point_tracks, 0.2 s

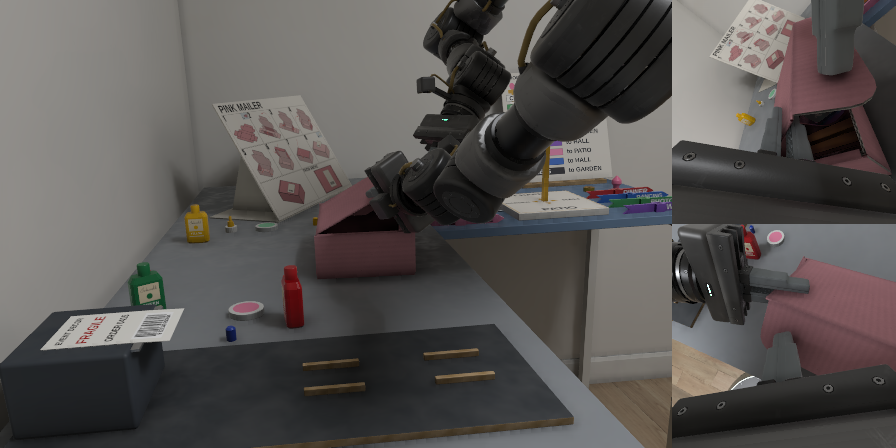R 139 -67 919, -51 84 -19, -59 -17 79, 0. L 65 -43 907, -32 1 95, 55 82 17, 7. Base. Camera 305, -5 -97 -25
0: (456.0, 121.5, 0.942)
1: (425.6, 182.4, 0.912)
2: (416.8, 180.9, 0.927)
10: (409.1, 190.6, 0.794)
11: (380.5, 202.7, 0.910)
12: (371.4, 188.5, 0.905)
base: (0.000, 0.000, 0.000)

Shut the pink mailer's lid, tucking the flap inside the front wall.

0: (451.9, 136.3, 0.953)
1: (422.3, 197.3, 0.922)
2: (413.6, 195.6, 0.938)
10: (407.8, 188.9, 0.795)
11: (377.8, 198.3, 0.910)
12: (370.9, 187.9, 0.907)
